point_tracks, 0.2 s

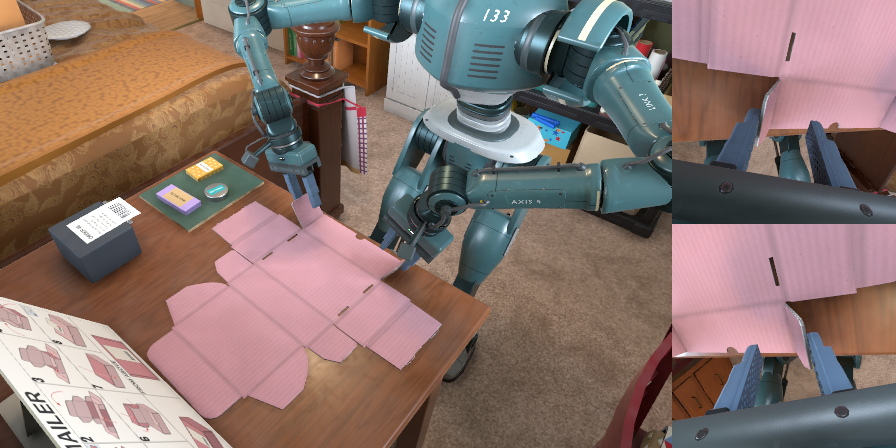R -61 -51 1030, 28 84 47, -69 -16 71, 44. L 113 55 916, -28 51 82, -69 -70 20, 44. Base. Camera 724, 0 -73 -68
0: (287.4, 146.2, 0.974)
1: (315.9, 200.5, 1.007)
2: (296.2, 196.5, 1.052)
10: (423.1, 219.8, 0.818)
11: (383.6, 240.6, 0.922)
12: (408.2, 265.1, 0.909)
base: (0.000, 0.000, 0.000)

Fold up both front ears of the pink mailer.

0: (290.6, 146.2, 0.967)
1: (323.5, 199.6, 0.988)
2: (304.4, 198.9, 1.036)
10: (419.3, 215.2, 0.819)
11: (375.3, 229.7, 0.922)
12: (397.8, 255.9, 0.916)
